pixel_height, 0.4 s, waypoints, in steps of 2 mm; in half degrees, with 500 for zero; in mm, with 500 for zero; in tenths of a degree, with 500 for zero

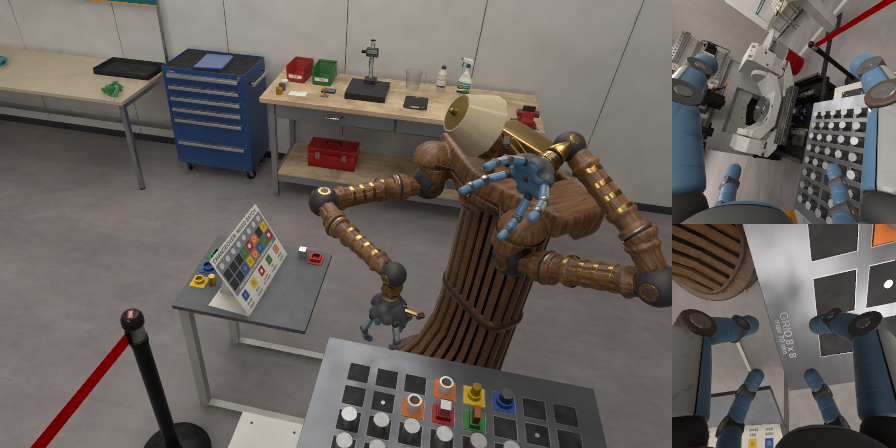R 214 1333 1127, -1 100 1, -94 0 -35, 90, tips 0 -55 179, 55 0 179, 0 55 179, -55 0 179. L 427 691 1012, -78 28 -56, -52 22 83, 195, tips 0 110 179, 110 0 179, 0 -110 179, -110 0 179. Base. Camera 2346, 2 61 79, 100 -3 0

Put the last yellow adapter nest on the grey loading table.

R424350507499488499499t500500500i500500500m500500500r500500500 L496201828500500500500 B500500500
